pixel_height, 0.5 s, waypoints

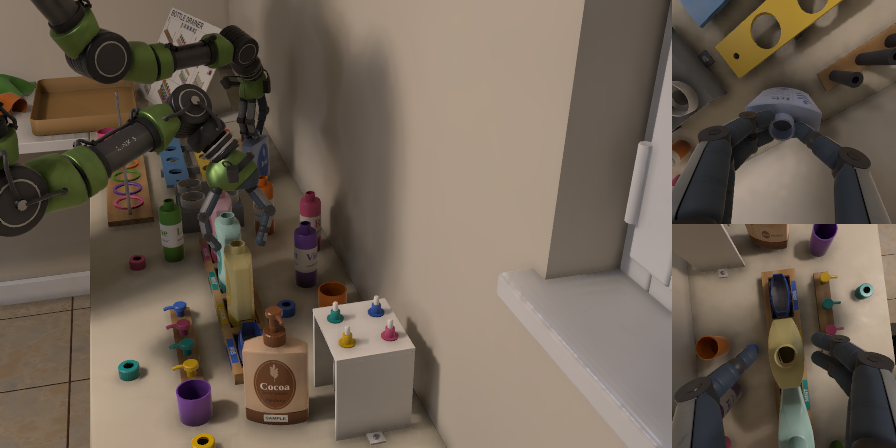R -166 645 1210, 8 92 -38, -97 -2 -24, 59, tips 0 -39 145, 12 38 146, -12 38 147. L -196 683 1850, -1 100 -2, 39 3 92, 18, tips 0 18 145, 12 -18 146, -12 -17 146. Base. Camera 812, 0 45 89, 100 0 0

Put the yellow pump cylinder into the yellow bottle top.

R267233227517530506500t500501500i500501500m500500500 L253106195500472500485t500492497i500507498m500505498 B500500500
